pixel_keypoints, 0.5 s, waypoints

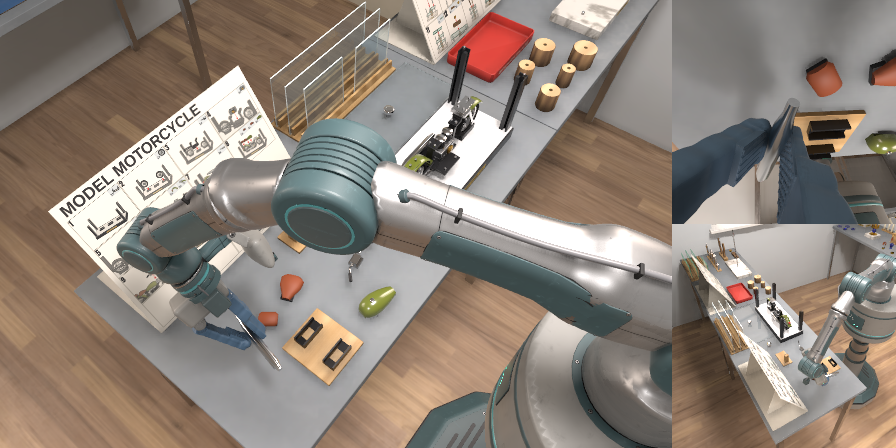R -139 186 935, 53 65 54, 72 -68 11, 13. Base. Camera 1706, -2 -55 -83

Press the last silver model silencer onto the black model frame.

R378611529416676528427662527 B500500500
